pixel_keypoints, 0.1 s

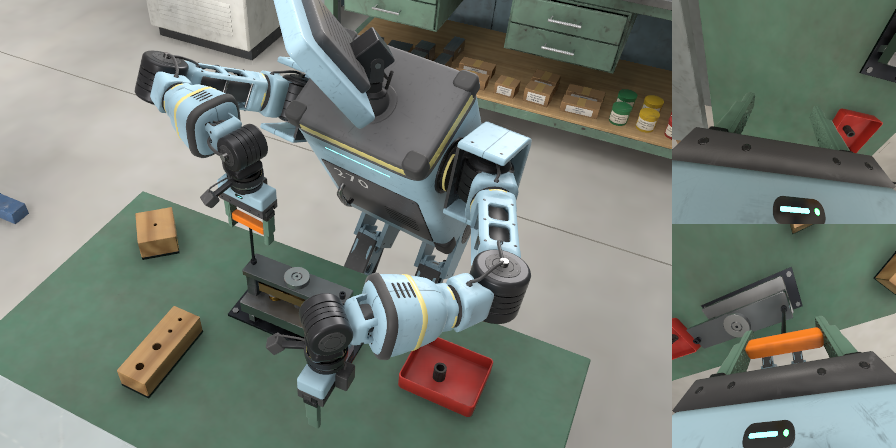R -173 10 1402, -1 72 69, -83 -40 40, 83. L -16 301 1177, 0 72 69, 45 -61 65, 78. Base. Camera 1212, 0 -73 -69

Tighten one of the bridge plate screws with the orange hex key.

R409439500436509512391503488 L489699500 B500500500
